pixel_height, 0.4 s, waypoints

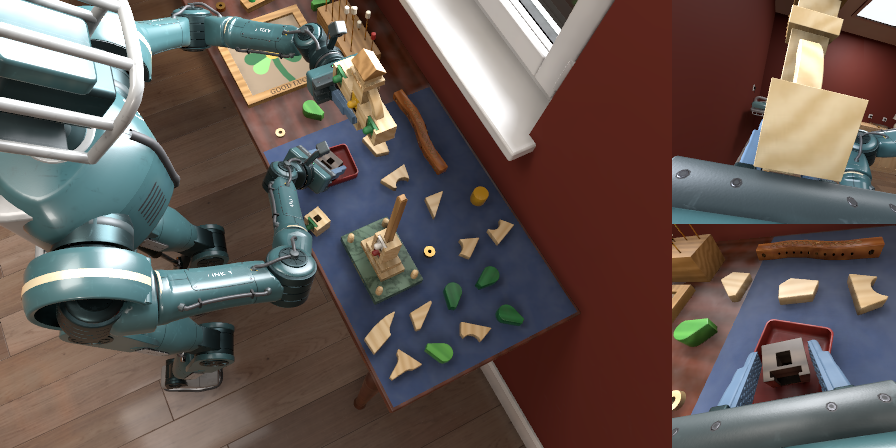R 53 1248 710, 54 62 57, 73 0 -68, 56. L 95 905 619, 44 -19 -88, -90 0 -44, 31. Base. Camera 1284, 5 91 40, 100 -5 0

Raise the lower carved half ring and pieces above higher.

R329155079500501500508 L361111379500500500491 B500500500
